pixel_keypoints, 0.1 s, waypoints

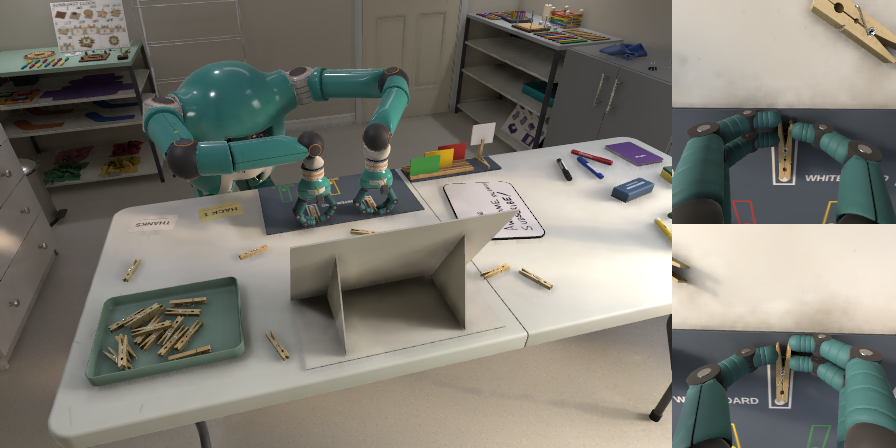R -56 -4 1255, 3 83 56, -95 20 -24, 9, tips 0 -14 129, 12 13 130, -12 12 130. L 113 -31 1285, 3 83 56, -98 13 -14, 9, tips 0 15 129, 12 -11 130, -12 -11 130. Base. Camera 1451, -3 -82 -57

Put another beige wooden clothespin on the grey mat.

R477441500486494500473498499t500497500i500502500m500502500 L539427500532483500544481500t500502500i500498500m500498500 B500500500
